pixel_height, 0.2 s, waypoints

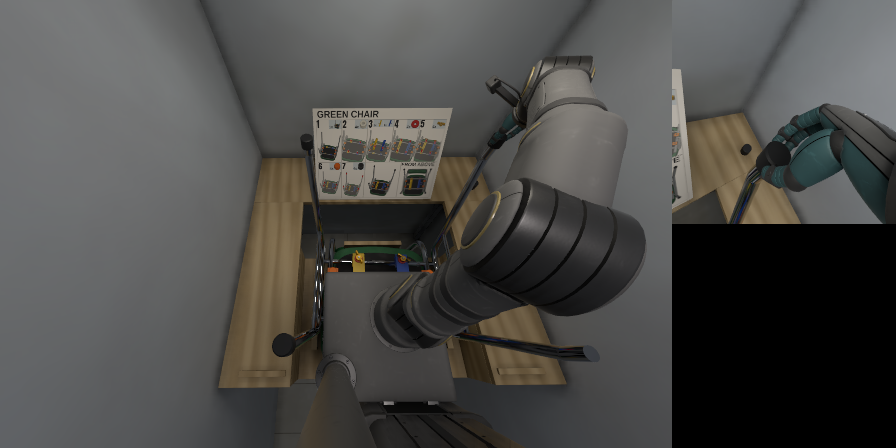R 392 375 432, -9 98 17, 87 -1 49, 24, tips 13 20 104, 21 57 106, 5 57 105. Base. Head 0 62. Camera 835, 0 88 47, 100 0 0

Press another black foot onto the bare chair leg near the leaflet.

R498138455500500500485t502511497i499494499m500496499
